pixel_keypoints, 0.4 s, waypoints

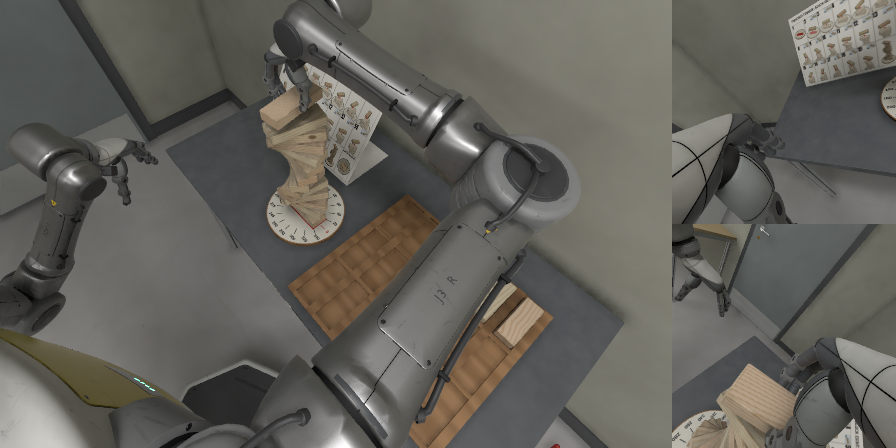R -91 -249 682, -1 51 86, -76 -56 33, 45, tips 13 19 134, 26 81 135, 7 81 136, -11 46 60. L -463 -105 805, 0 52 85, -11 85 -52, 104, tips 9 10 133, 25 -112 135, 6 -113 135, -11 -113 131. Base. Camera 1587, 1 -52 -86

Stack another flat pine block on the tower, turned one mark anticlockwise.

R447229503464323506447307499t500516497i499492499m499491498r500500500 L277377500293464500315403500 B500500500
